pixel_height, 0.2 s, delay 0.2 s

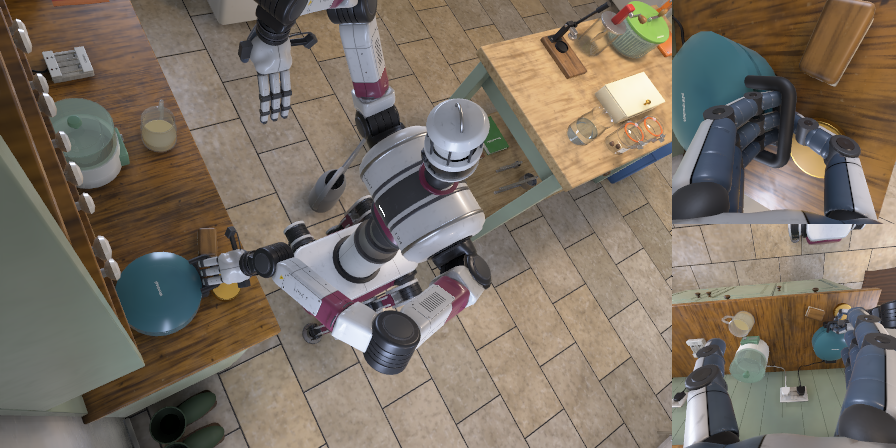R 77 790 634, 0 100 0, 47 0 -89, 126, tips 0 -75 145, 23 74 147, 0 74 147, -23 74 147. L 28 1195 350, -56 83 8, 77 48 42, 1, tips 0 10 142, 23 -11 144, 0 -9 143, -23 -9 143. Camera 1261, 27 88 38, 96 -29 0

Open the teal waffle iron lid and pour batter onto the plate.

R259084471 L208264120495500509508t500504502i500497502m500495502r500495502
